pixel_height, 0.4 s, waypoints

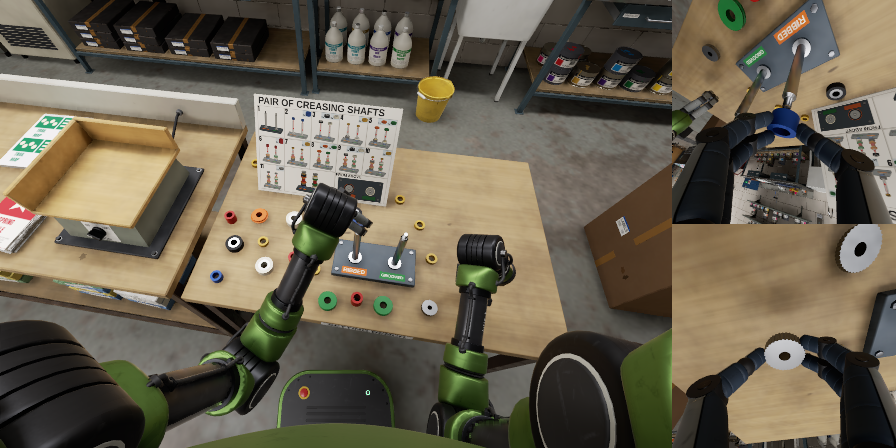R 376 776 298, 4 98 19, -97 -1 26, 35, tips 0 -27 145, 12 25 146, -12 25 146. L 52 619 391, 48 84 23, -64 15 76, 21, tips 0 20 144, 12 -19 146, -12 -17 146. Base. Head 0 58. Camera 857, 0 85 52, 100 0 0

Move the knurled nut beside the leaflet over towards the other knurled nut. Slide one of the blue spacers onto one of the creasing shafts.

R465286027500500500485t500520494i500484495m500485495 L355224216503500490485t500486495i500515495m500510497 B500500500
